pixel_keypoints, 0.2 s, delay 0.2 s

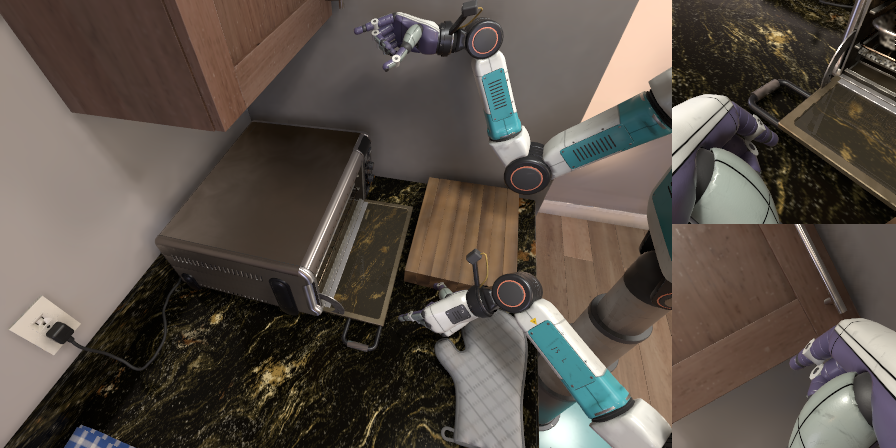R 75 -361 727, -85 53 -7, -52 -78 34, 65, tips 15 -10 122, 16 103 119, 6 36 87, -9 31 79, -18 32 71. L 192 180 813, -27 3 96, 77 -59 23, 65, tips 15 10 122, 16 -103 119, 6 -36 87, -9 -31 78, -19 -32 70. Camera 792, -9 -66 -74

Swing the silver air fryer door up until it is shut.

R584193500t500500500i500500500m500500500r500500499l501500500 L602641531587606526562641527t500500500i500500500m500500500r500500500l501500500
